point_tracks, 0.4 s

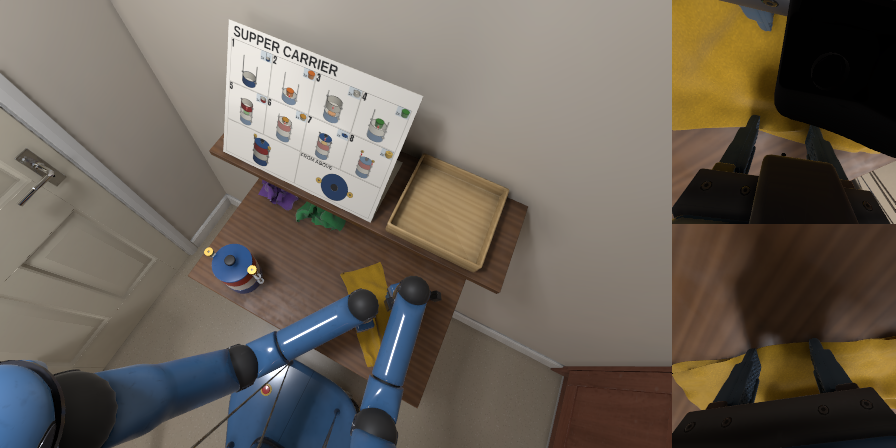R 180 255 1005, -5 41 91, 27 88 -38, 60. L 70 282 990, 2 39 92, 28 88 -38, 59. Base. Camera 1037, 2 -40 -92
0: (402.8, 298.4, 0.896)
1: (389.0, 293.4, 1.020)
2: (397.9, 319.1, 0.990)
10: (359.9, 310.4, 0.879)
11: (362.0, 329.3, 0.975)
12: (354.1, 303.4, 1.005)
base: (0.000, 0.000, 0.000)

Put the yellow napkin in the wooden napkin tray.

0: (402.8, 298.5, 0.897)
1: (389.1, 293.4, 1.022)
2: (397.9, 319.1, 0.991)
10: (359.9, 310.5, 0.882)
11: (362.0, 329.4, 0.978)
12: (354.1, 303.5, 1.008)
